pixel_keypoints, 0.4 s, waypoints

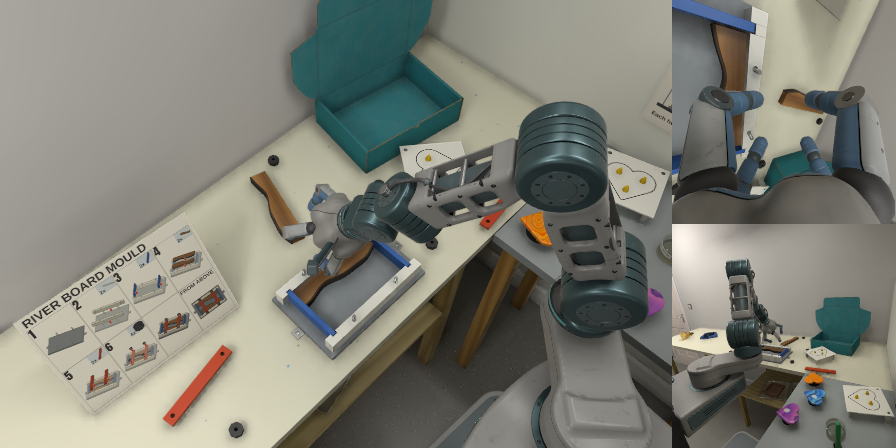R -35 16 1125, -39 12 91, -11 -99 9, 78, tips 0 -49 157, 49 0 157, 0 48 158, -49 0 157. Base. Camera 1049, -1 -56 -83

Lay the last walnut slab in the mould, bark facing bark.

R493474518479521524453449503t500500500i500500500m500500500r500500500 B500500500
